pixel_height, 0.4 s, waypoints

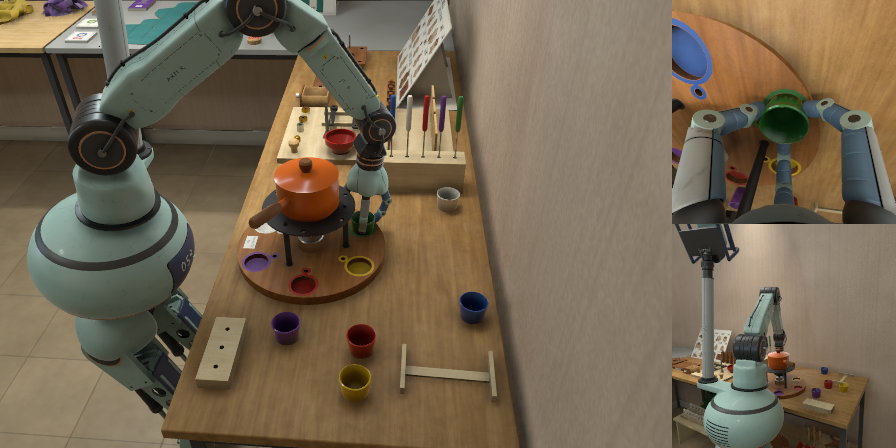R 37 835 1077, -10 99 -3, 82 7 -57, 47, tips 0 -32 146, 28 16 146, -27 16 146. Base. Camera 882, -2 62 79, 100 3 0

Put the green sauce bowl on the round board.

R362220044500500499485t500514496i482490493m516489493
